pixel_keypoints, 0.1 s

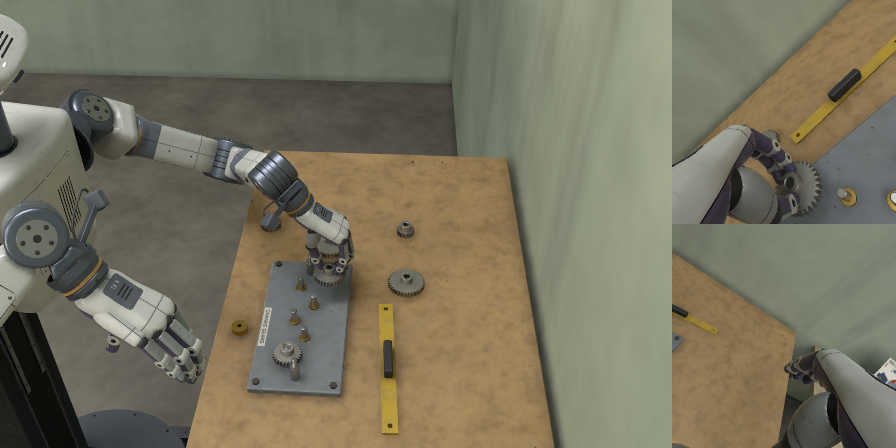R -233 165 973, 1 77 64, 97 14 -19, 96, tips 15 -12 123, 21 106 124, 4 106 125, -13 107 122, -28 104 102. L -13 80 1487, 2 77 64, -98 -11 15, 16, tips 15 -31 124, 24 -63 126, 6 -60 125, -10 -43 56, -22 -42 51. Camera 1105, -1 -77 -64

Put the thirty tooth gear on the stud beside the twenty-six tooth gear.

R303590500278678500361701500 L480510467477581468487583470t504481494i498514495m500505498r500501500l501501500
